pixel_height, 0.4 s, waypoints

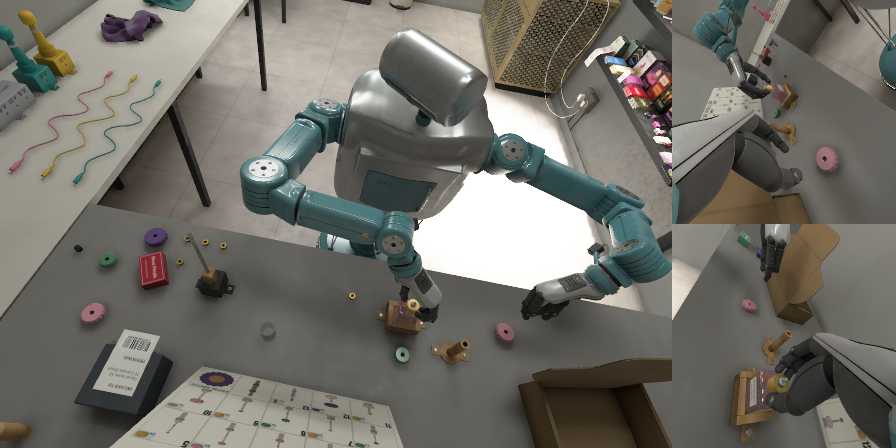R 251 699 267, 0 100 0, 72 0 -70, 30, tips 15 24 125, 24 69 126, 6 69 125. L 530 679 245, 2 95 -31, 100 -2 1, 17, tips 15 -24 124, 15 -69 125, 7 -43 74. Base. Camera 806, 9 82 56, 99 -10 0

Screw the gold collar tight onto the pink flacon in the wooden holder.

R412304106500408500501t500500500i500501500m500500500 L536314127500500500501t500500500i500500500m500500500 B500500500
